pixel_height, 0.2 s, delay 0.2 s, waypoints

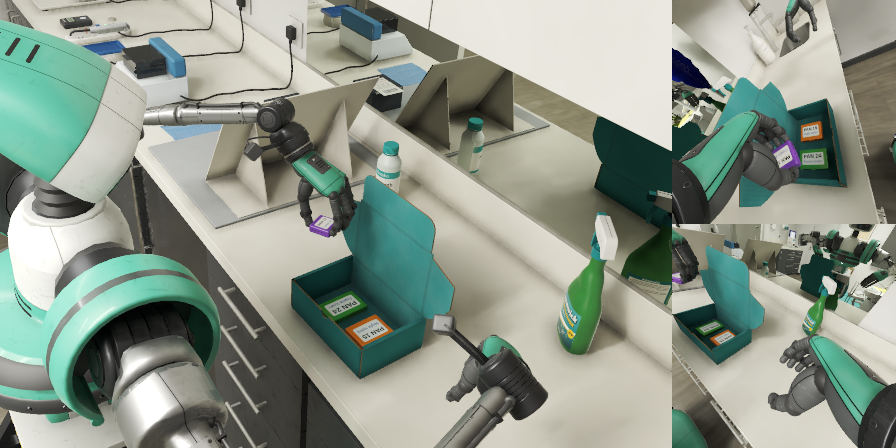R 226 756 689, -29 91 31, 58 -8 81, 50, tips 15 14 124, 21 79 125, 4 80 125, -13 79 122, -27 81 110. L 13 747 1054, 5 100 -5, -86 7 50, 40, tips 15 -18 124, 21 -72 125, 4 -72 125, -13 -73 122, -27 -69 109. Base. Camera 956, 3 58 82, 100 -5 0

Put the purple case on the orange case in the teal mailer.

R463379200500500500499t500500500i500499500m500499499r500500500l500500500 L353273159499544499485t499479496i499511498m501507498r500501500l500500500 B500500500
